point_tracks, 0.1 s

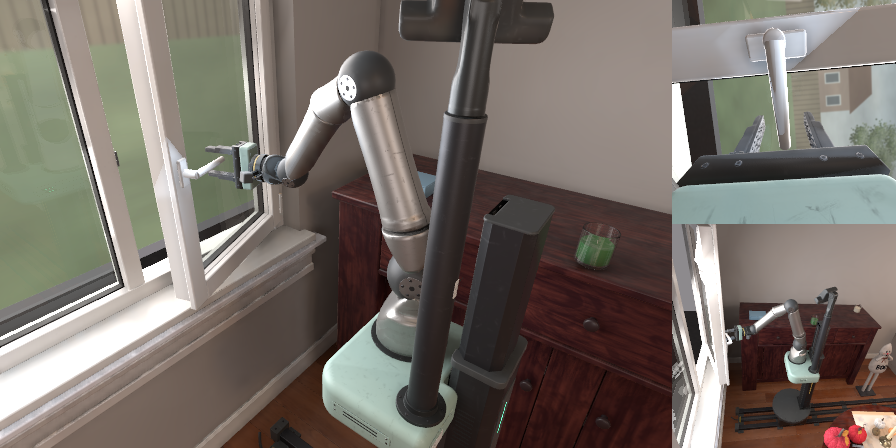R -317 -161 1104, -95 -15 26, 1 -88 -47, 55. Base. Camera 1559, 1 -88 -47
0: (253.8, 166.1, 1.072)
1: (213.5, 174.0, 1.121)
2: (209.9, 146.5, 1.086)
base: (0.000, 0.000, 0.000)

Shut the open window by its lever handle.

0: (253.8, 166.0, 1.072)
1: (212.6, 166.8, 1.112)
2: (210.9, 154.0, 1.096)
